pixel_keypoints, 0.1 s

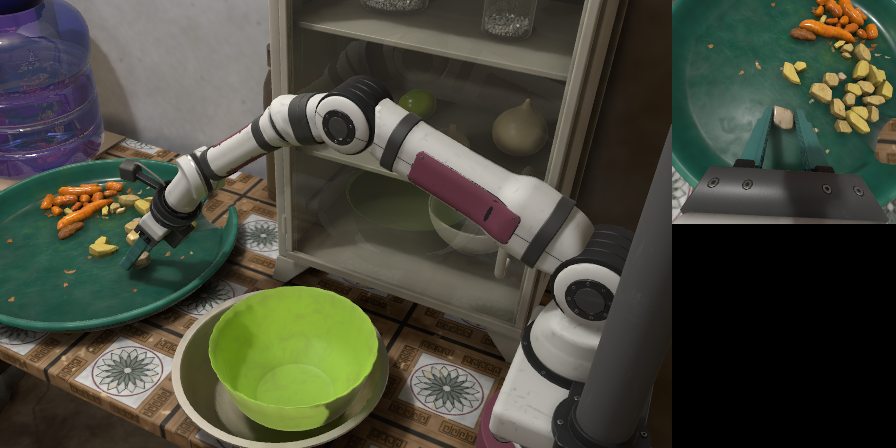R -315 49 1111, -55 49 68, 45 -52 73, 33. Camera 733, 2 -81 -59

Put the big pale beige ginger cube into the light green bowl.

R331464479292536482312511479
